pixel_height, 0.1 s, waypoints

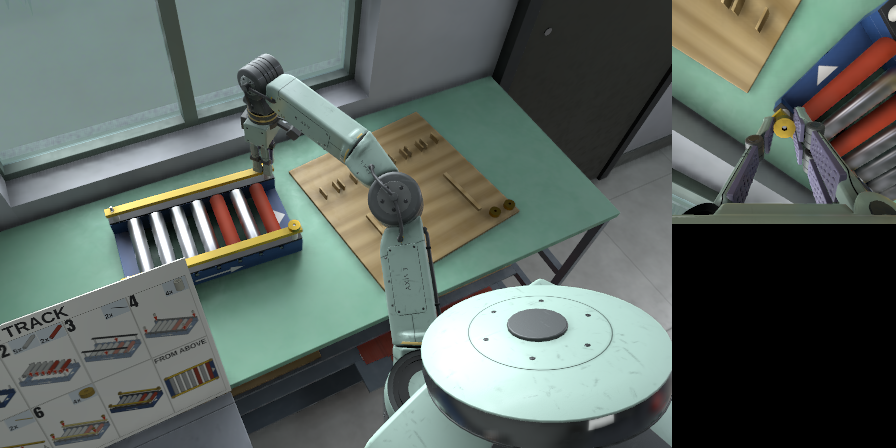R -108 981 868, -1 100 0, -37 0 -93, 24. Base. Camera 1083, 4 81 58, 100 -5 0

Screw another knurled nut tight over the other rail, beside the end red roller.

R265161103500472500507 B501500500
